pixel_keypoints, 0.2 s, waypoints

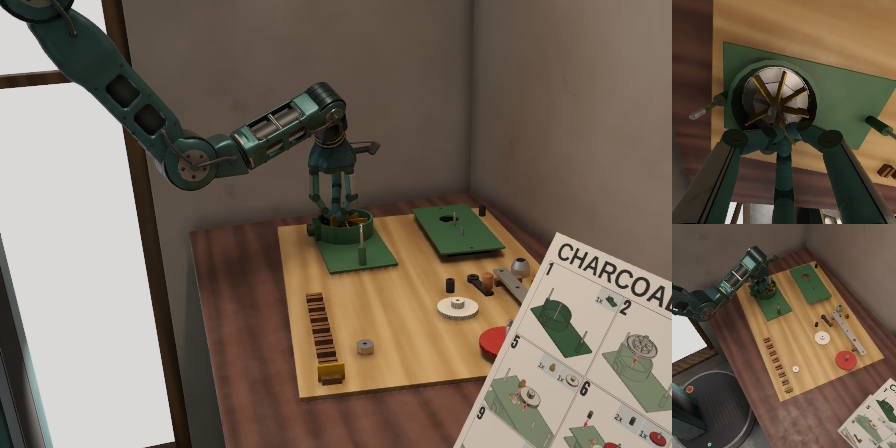R -2 -23 1395, 5 93 36, -13 37 -92, 0, tips 0 -8 150, 9 5 153, -6 3 151. Base. Camera 562, -5 -93 -37

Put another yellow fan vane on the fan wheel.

R495397501499482499498485503t500506497i485491491m512493492 B500500500
